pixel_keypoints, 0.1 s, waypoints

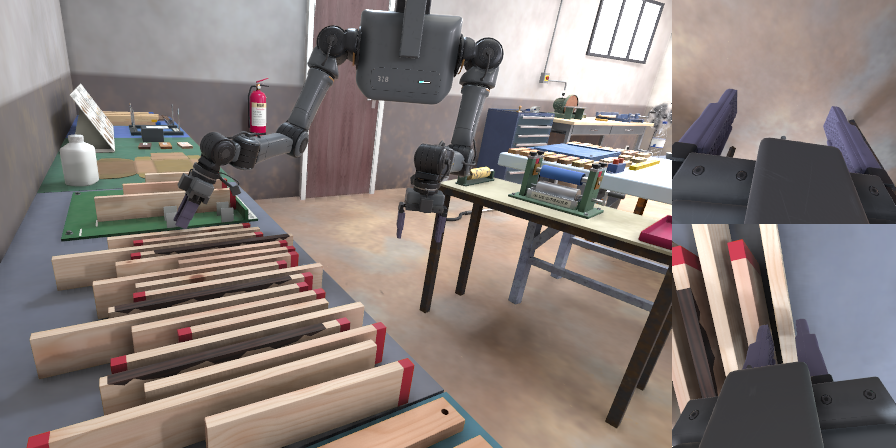R -398 -8 1025, -48 87 10, -46 -35 82, 26. L 225 29 1081, -7 93 35, -99 -9 4, 94. Base. Camera 489, 7 -93 -35

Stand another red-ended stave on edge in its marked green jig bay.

R367438504347503504345494504 L588451500 B500499500
